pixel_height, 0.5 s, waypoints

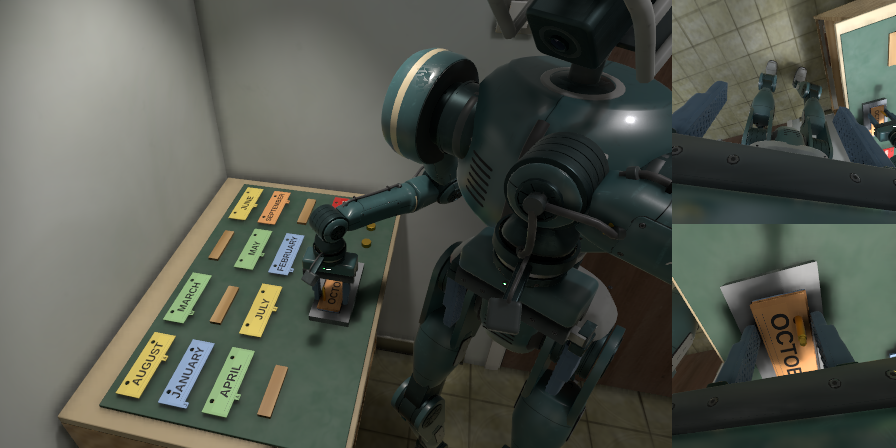R -22 816 739, 1 100 0, -97 1 24, 54. L 167 424 312, 0 100 0, -71 0 70, 110. Base. Camera 862, -1 64 77, 100 2 0

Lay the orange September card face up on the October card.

R328279089500500500513 L500344438 B500500500
